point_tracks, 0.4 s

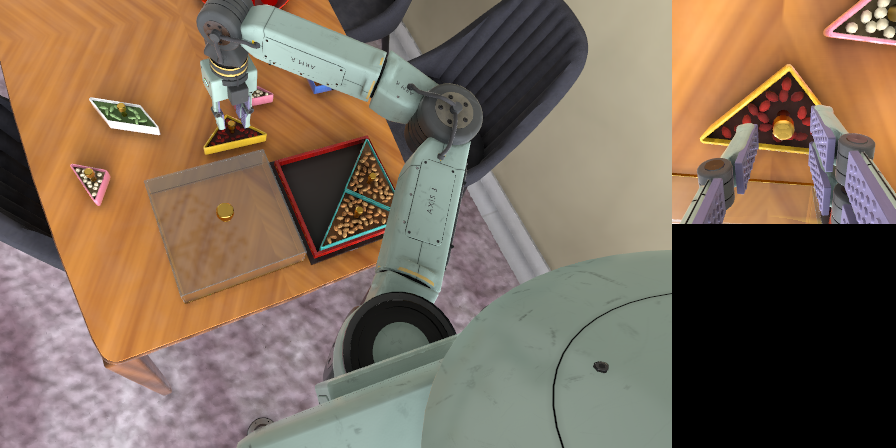R -211 -216 848, -19 38 91, 86 -38 34, 35. Base. Camera 1544, 19 -37 -91
0: (228.6, 75.2, 0.740)
1: (217.8, 120.4, 0.839)
2: (243.5, 112.5, 0.858)
base: (0.000, 0.000, 0.000)

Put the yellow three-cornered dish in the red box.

0: (228.4, 82.6, 0.759)
1: (217.9, 125.8, 0.858)
2: (243.0, 118.0, 0.877)
